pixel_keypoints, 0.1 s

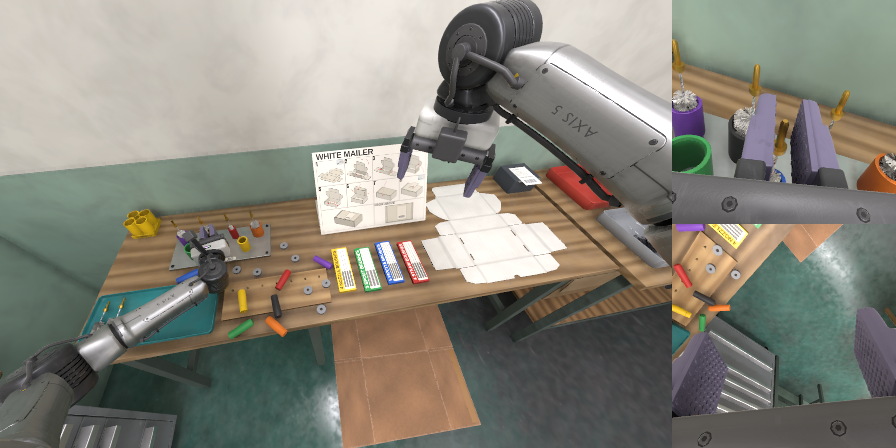R 161 -78 392, 0 65 76, 91 32 -27, 94. L -406 24 776, -41 -69 59, 91 -31 26, 15. Camera 740, 0 -65 -76

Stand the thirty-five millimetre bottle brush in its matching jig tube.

R629310500 L376554499379506501365512497
